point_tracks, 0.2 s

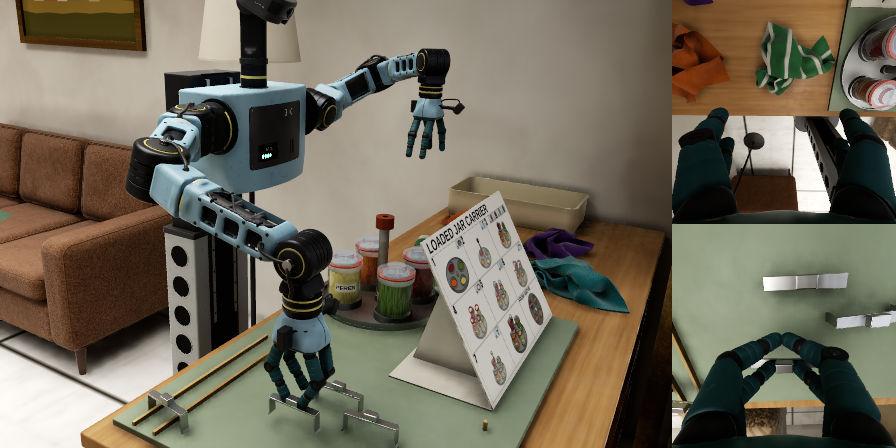R -53 256 947, -3 95 31, 84 19 -51, 0, tips 19 -9 130, 19 4 130, -19 18 131, -19 -17 131. L 236 -196 1603, -3 95 31, -52 25 -82, 112, tips 19 66 131, 19 -66 131, -19 -66 131, -19 66 131. Base. Camera 611, 3 -95 -31
0: (301.3, 318.3, 0.910)
1: (295.2, 386.2, 0.952)
2: (305.7, 390.5, 0.942)
3: (0.019, -0.009, 0.130)
4: (0.019, 0.004, 0.130)
5: (-0.019, 0.018, 0.131)
6: (-0.019, -0.017, 0.131)
10: (428.8, 101.7, 1.566)
11: (414.8, 152.0, 1.549)
12: (434.8, 144.5, 1.657)
13: (0.019, 0.066, 0.131)
14: (0.019, -0.066, 0.131)
15: (-0.019, -0.066, 0.131)
16: (-0.019, 0.066, 0.131)
base: (0.000, 0.000, 0.000)

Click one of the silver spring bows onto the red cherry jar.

0: (301.2, 321.6, 0.912)
1: (295.1, 389.3, 0.955)
2: (305.6, 393.6, 0.944)
3: (0.019, -0.006, 0.130)
4: (0.019, 0.001, 0.129)
5: (-0.019, 0.014, 0.130)
6: (-0.019, -0.014, 0.130)
10: (428.8, 101.7, 1.566)
11: (414.8, 152.0, 1.549)
12: (434.8, 144.6, 1.657)
